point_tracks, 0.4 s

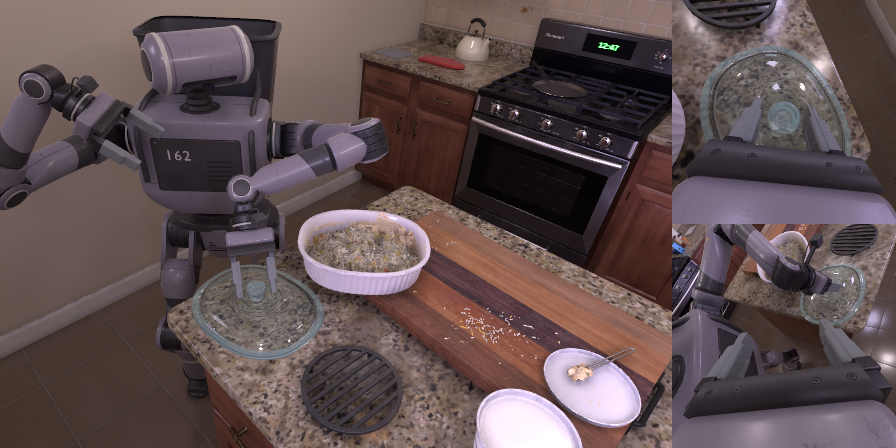R -391 -159 929, 79 51 34, -20 74 -64, 94. L -163 135 930, 14 99 -8, -96 12 -26, 58. Camera 707, 4 -82 -57
0: (87.6, 110.7, 0.888)
1: (157.2, 128.8, 0.966)
2: (131.0, 163.7, 0.892)
10: (247.9, 231.0, 0.939)
11: (236.3, 291.7, 0.920)
12: (274.2, 285.7, 0.940)

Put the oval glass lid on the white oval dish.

10: (243.5, 228.8, 0.930)
11: (238.1, 289.1, 0.914)
12: (263.9, 285.1, 0.927)
